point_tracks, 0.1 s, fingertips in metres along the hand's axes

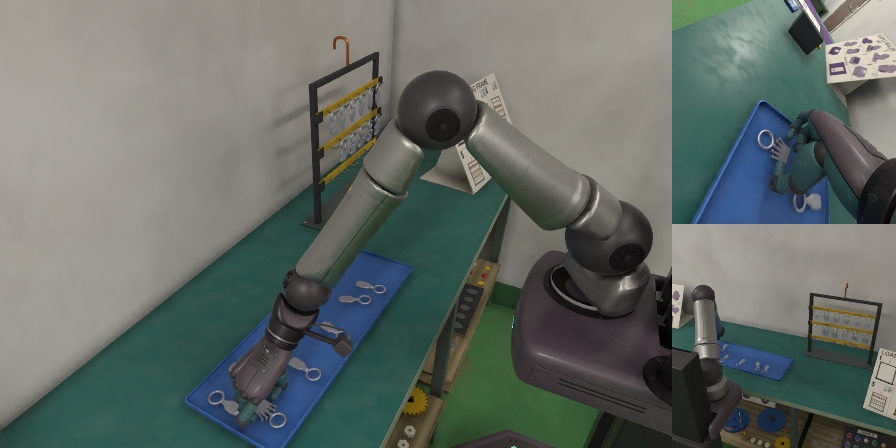R -128 322 817, -12 78 61, -59 44 -68, 23, tips 17 20 107, 17 72 107, 6 44 74, -10 40 66, -21 40 59. Base. Camera 1496, -1 -84 -54
0: (263.4, 367.5, 0.743)
1: (270.0, 399.9, 0.831)
2: (252.9, 417.2, 0.802)
3 thumb: (0.017, 0.020, 0.107)
4 index: (0.017, 0.072, 0.107)
5 middle: (0.006, 0.044, 0.074)
6 ring: (-0.010, 0.040, 0.066)
7 little: (-0.021, 0.040, 0.059)
base: (0.000, 0.000, 0.000)

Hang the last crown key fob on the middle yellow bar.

0: (263.7, 371.0, 0.748)
1: (270.1, 402.9, 0.836)
2: (253.1, 420.1, 0.807)
7 little: (-0.022, 0.040, 0.058)
